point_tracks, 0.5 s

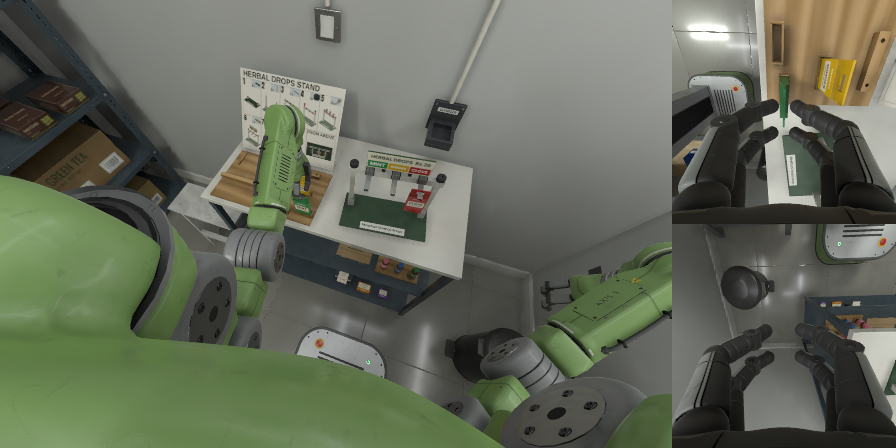R 559 200 624, 0 49 87, -94 -29 16, 25, tips 18 -20 147, 18 20 147, -18 21 147, -18 -20 146. L -118 -109 792, 0 49 87, 33 -83 46, 12, tips 18 14 146, 18 -14 146, -18 -14 147, -18 15 147. Base. Head 19 61. Camera 793, 0 -49 -87
0: (601.2, 290.3, 0.520)
1: (566.4, 305.3, 0.621)
2: (547.2, 299.3, 0.628)
3: (0.018, -0.020, 0.147)
4: (0.018, 0.020, 0.147)
5: (-0.018, 0.021, 0.147)
6: (-0.018, -0.020, 0.146)
10: (292.3, 162.7, 0.687)
11: (300.0, 185.2, 0.799)
12: (296.0, 192.8, 0.785)
13: (0.018, 0.014, 0.146)
14: (0.018, -0.014, 0.146)
15: (-0.018, -0.014, 0.147)
16: (-0.018, 0.015, 0.147)
base: (0.000, 0.000, 0.000)
head: (0.334, 1.061)

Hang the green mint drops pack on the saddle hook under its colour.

0: (601.2, 290.2, 0.520)
1: (566.5, 305.3, 0.621)
2: (547.0, 299.2, 0.628)
3: (0.018, -0.020, 0.146)
4: (0.018, 0.021, 0.147)
6: (-0.018, -0.020, 0.147)
10: (294.2, 170.8, 0.718)
11: (301.4, 191.3, 0.831)
12: (297.5, 198.9, 0.816)
13: (0.018, 0.015, 0.147)
14: (0.018, -0.014, 0.147)
